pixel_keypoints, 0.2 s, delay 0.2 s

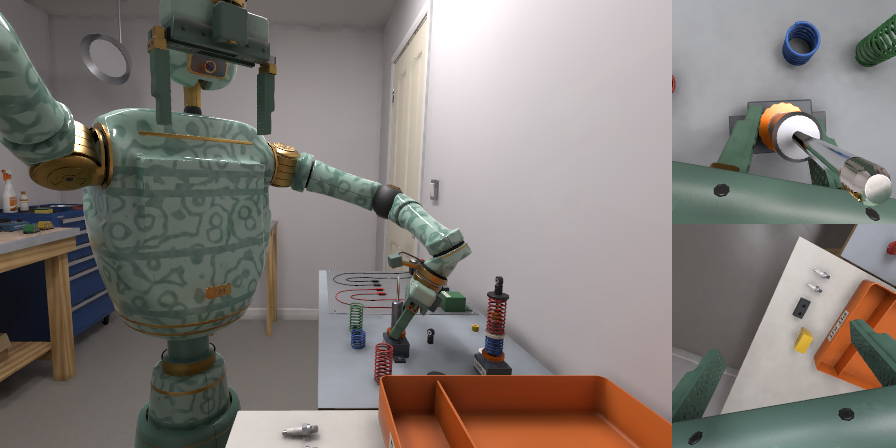R -138 -122 435, -3 99 13, 76 -7 65, 110. L 133 228 813, -48 85 21, 21 -12 97, 39. Base. Camera 1242, 3 -99 -13

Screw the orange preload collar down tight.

R381181501 L578596450568652479550658521 B500500500
